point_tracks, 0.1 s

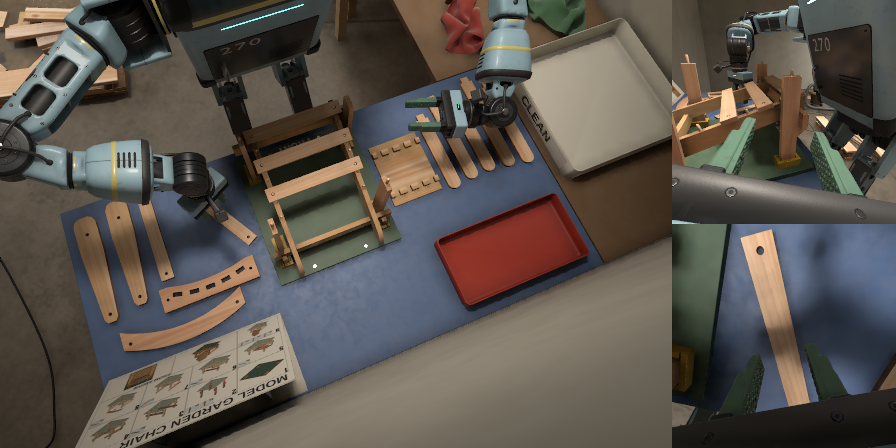R -305 -42 1106, -3 29 96, -61 75 -25, 45. L 182 -261 1062, -100 3 -2, -3 -89 46, 60. Base. Camera 1112, 3 -28 -96
0: (199.9, 188.6, 0.991)
1: (221.3, 196.3, 1.114)
2: (203.4, 215.8, 1.098)
10: (460.9, 112.8, 1.064)
11: (409.2, 101.3, 1.080)
12: (412.9, 127.2, 1.044)
base: (0.000, 0.000, 0.000)

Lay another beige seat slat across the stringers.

0: (200.6, 189.5, 0.996)
1: (221.8, 197.1, 1.119)
2: (204.0, 216.5, 1.103)
10: (460.9, 112.9, 1.064)
11: (409.2, 101.4, 1.080)
12: (412.9, 127.3, 1.044)
